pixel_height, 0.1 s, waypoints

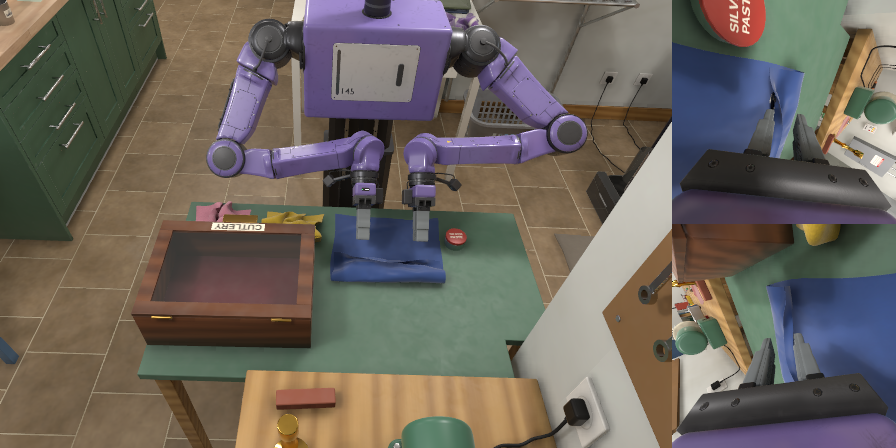R 99 862 764, 0 67 -74, 0 74 67, 29. L 241 862 763, 0 67 -74, -1 -74 -67, 29. Base. Camera 931, 3 73 68, 100 -4 0

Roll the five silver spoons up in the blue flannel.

R362235072512500500494 L416236073506500500494 B500500500
